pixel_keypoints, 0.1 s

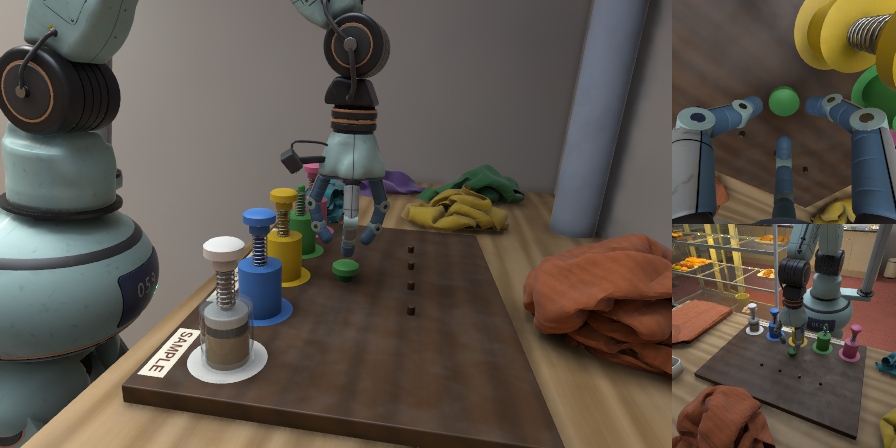R 16 20 633, -5 95 31, -2 -31 95, 47, tips 0 -32 147, 27 15 146, -27 16 146. Base. Camera 297, 4 -95 -31

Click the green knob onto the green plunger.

R514408507511545510509521503t500500500i500500500m500500500 B500500500
